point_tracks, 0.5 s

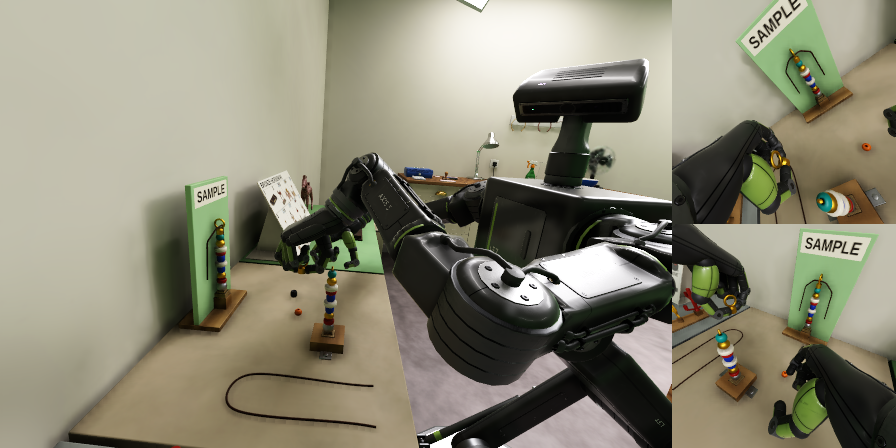R -1 110 731, 1 97 -26, -99 -3 -15, 25, tips 16 19 107, 16 75 108, 6 44 74, -10 40 66, -22 39 60. L -66 96 570, -11 96 24, 99 10 4, 3, tips 18 -34 106, 19 -58 107, 6 -44 65, -10 -42 57, -22 -41 52. Base. Camera 408, 6 -96 -26
0: (333.9, 220.8, 0.762)
1: (343.8, 269.3, 0.734)
2: (325.2, 269.2, 0.728)
3: (0.016, 0.019, 0.107)
4: (0.016, 0.075, 0.108)
5: (0.006, 0.044, 0.074)
6: (-0.010, 0.040, 0.066)
7: (-0.022, 0.039, 0.060)
10: (305.5, 211.8, 0.541)
11: (305.9, 275.1, 0.571)
12: (293.6, 273.9, 0.570)
13: (0.018, -0.034, 0.106)
14: (0.019, -0.058, 0.107)
15: (0.006, -0.044, 0.065)
16: (-0.010, -0.042, 0.057)
17: (-0.022, -0.041, 0.052)
base: (0.000, 0.000, 0.000)

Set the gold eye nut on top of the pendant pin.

0: (333.9, 220.8, 0.762)
1: (343.7, 269.3, 0.734)
2: (325.0, 269.2, 0.727)
10: (338.3, 203.9, 0.556)
11: (335.6, 265.8, 0.586)
12: (325.2, 264.6, 0.585)
13: (0.018, -0.035, 0.105)
14: (0.019, -0.055, 0.106)
17: (-0.021, -0.041, 0.052)
